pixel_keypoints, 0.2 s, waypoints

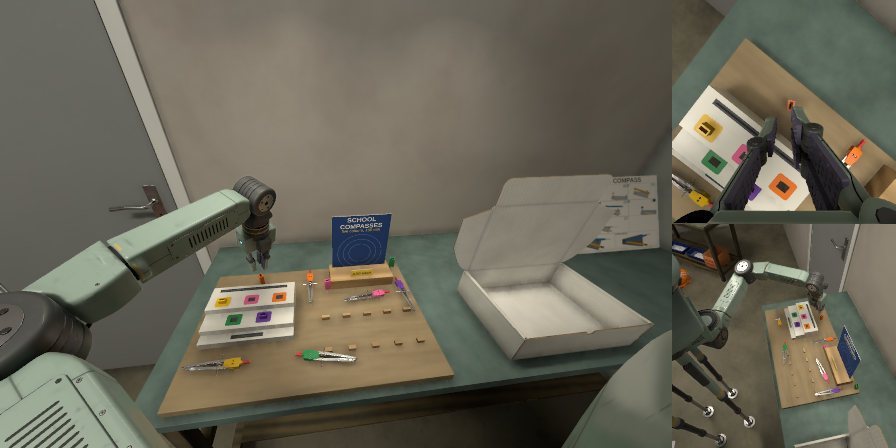R -230 115 656, -21 72 66, 70 -36 61, 17. Base. Camera 562, 0 -86 -51

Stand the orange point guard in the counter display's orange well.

R419517530415558537428552530 B500500500
